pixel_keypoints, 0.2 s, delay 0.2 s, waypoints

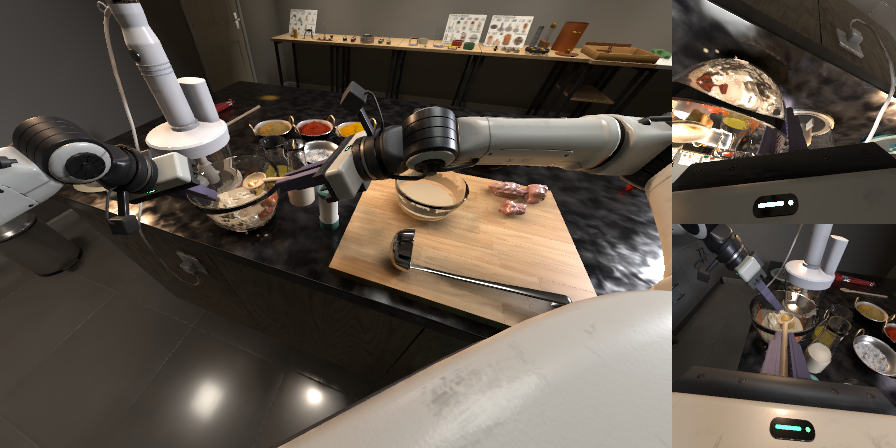R -93 -80 430, -81 9 59, 39 -67 63, 10. L -300 -64 524, 8 8 99, -96 27 5, 11. Base. Head -22 47. Camera 402, 0 -68 -73

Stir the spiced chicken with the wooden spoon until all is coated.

R513431514458451512463442498 L329438501368460500376456501 B500500500
